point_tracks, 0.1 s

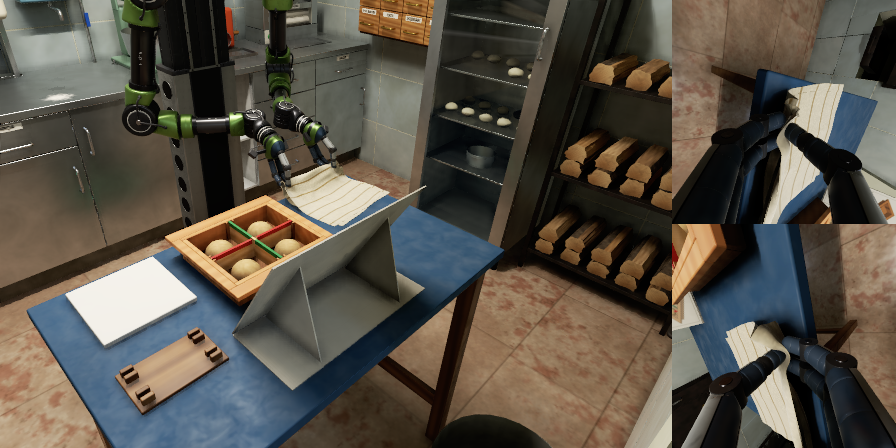R -154 -130 1449, 35 94 -1, -47 18 86, 0, tips 0 -7 147, 12 7 148, -12 6 148. L -17 -201 1567, 50 86 12, 65 -29 -70, 0, tips 0 8 147, 12 -7 148, -12 -7 148. Base. Camera 731, 3 -84 -54
0: (272.4, 145.3, 1.450)
1: (286.9, 180.5, 1.440)
2: (284.5, 182.2, 1.457)
3: (0.000, -0.007, 0.147)
4: (0.012, 0.007, 0.148)
5: (-0.012, 0.006, 0.148)
10: (311.9, 132.2, 1.553)
11: (331.9, 162.3, 1.560)
12: (328.0, 164.6, 1.574)
13: (0.000, 0.008, 0.147)
14: (0.012, -0.007, 0.148)
15: (-0.012, -0.007, 0.148)
base: (0.000, 0.000, 0.000)

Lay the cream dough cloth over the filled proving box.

0: (274.8, 141.0, 1.428)
1: (289.0, 177.2, 1.421)
2: (286.5, 178.7, 1.438)
3: (0.000, 0.010, 0.139)
4: (0.012, -0.006, 0.142)
5: (-0.012, -0.006, 0.143)
10: (315.0, 127.8, 1.531)
11: (334.5, 159.0, 1.541)
12: (330.5, 161.1, 1.555)
13: (0.000, -0.007, 0.139)
14: (0.012, 0.007, 0.142)
15: (-0.012, 0.006, 0.142)
